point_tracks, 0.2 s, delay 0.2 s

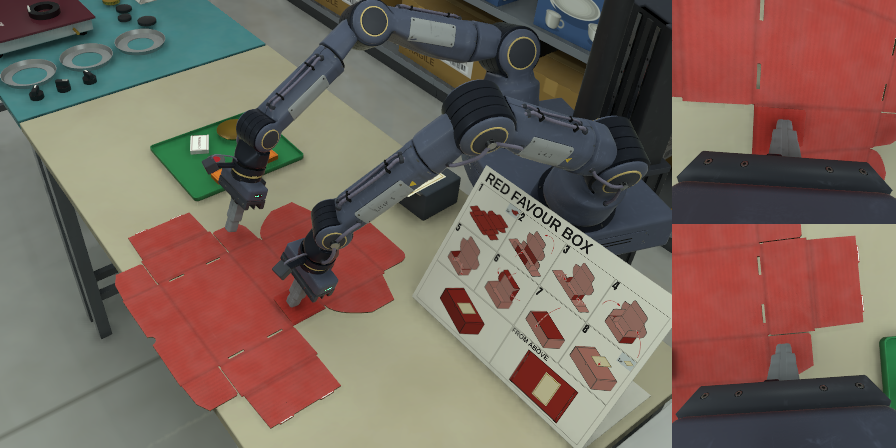R -220 3 1507, -30 84 46, -58 -54 60, 0. L -81 146 1383, -33 65 68, -57 -72 41, 0. Base. Camera 1052, 1 -75 -67
0: (244.7, 175.1, 1.452)
1: (233.2, 226.8, 1.501)
2: (228.5, 221.7, 1.513)
10: (312.3, 260.4, 1.301)
11: (290.3, 294.4, 1.387)
12: (295.9, 302.3, 1.379)
base: (0.000, 0.000, 0.000)

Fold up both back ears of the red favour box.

0: (230.1, 170.1, 1.506)
1: (219.4, 220.1, 1.555)
2: (215.0, 215.2, 1.567)
10: (312.1, 263.0, 1.305)
11: (290.4, 296.9, 1.391)
12: (296.0, 304.7, 1.383)
